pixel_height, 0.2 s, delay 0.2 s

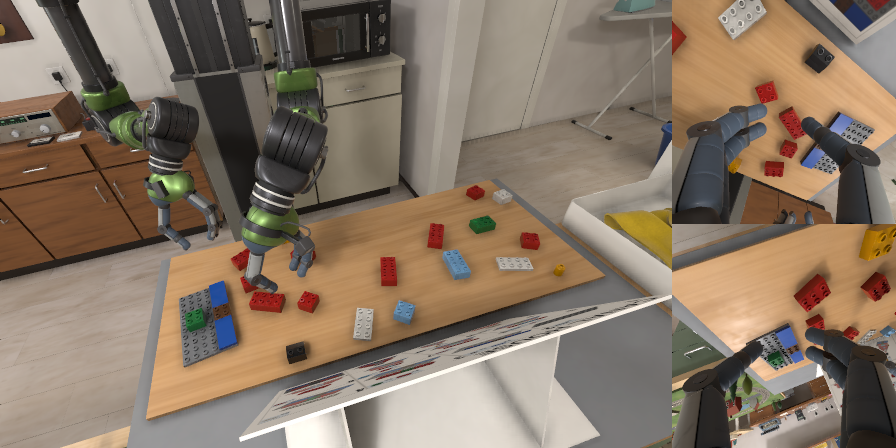R -330 443 511, 31 87 -38, 95 -27 16, 46, tips 0 -32 145, 12 31 146, -12 31 146. L -126 426 376, 0 100 1, -72 0 -69, 37, tips 0 28 145, 12 -26 146, -12 -26 146. Camera 547, -6 64 76, 100 9 0

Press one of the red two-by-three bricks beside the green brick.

R208236098510432538501t500500500i500500500m500501500 L284275121t500500499i500500500m500500500
